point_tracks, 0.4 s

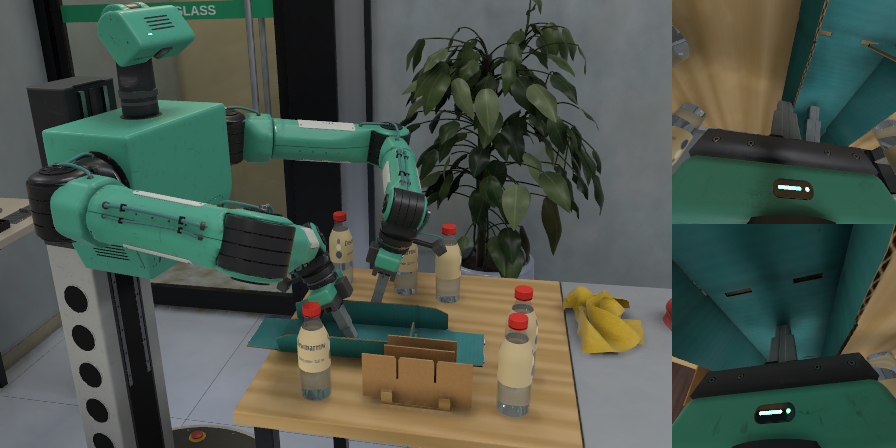R 29 222 1382, 45 87 19, 24 -33 91, 0. L 87 153 1413, -23 89 40, -22 35 -91, 0. Base. Camera 1493, -4 -94 -35
0: (322.5, 281.6, 1.359)
1: (348.1, 334.1, 1.373)
2: (350.3, 329.5, 1.391)
10: (392.0, 246.2, 1.365)
11: (375.7, 298.5, 1.404)
12: (377.3, 294.1, 1.422)
base: (0.000, 0.000, 0.000)

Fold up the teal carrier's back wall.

0: (323.5, 286.5, 1.363)
1: (348.5, 338.8, 1.378)
2: (350.7, 334.1, 1.397)
10: (391.6, 259.1, 1.346)
11: (374.3, 311.5, 1.385)
12: (375.9, 307.0, 1.403)
